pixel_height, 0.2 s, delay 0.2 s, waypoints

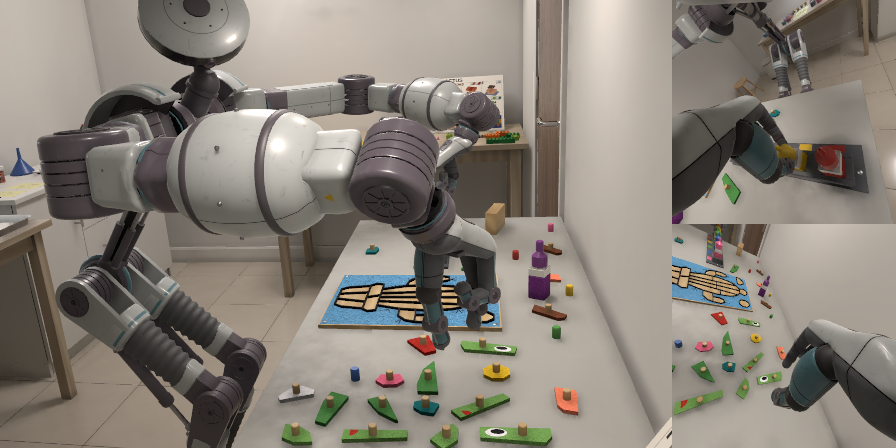R 124 364 732, 0 100 0, 76 0 64, 25, tips 21 26 154, 23 89 155, 9 54 93. L 244 457 1674, 0 100 -1, 94 0 35, 10, tips 22 -37 153, 23 -79 155, 9 -55 79. Base. Camera 557, -2 29 96, 100 8 0

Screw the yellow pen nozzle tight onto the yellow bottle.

R458323194501500500501t499500499i501500500m500500499 L439198098502574500490t502473490i505529489m500500500 B500500500
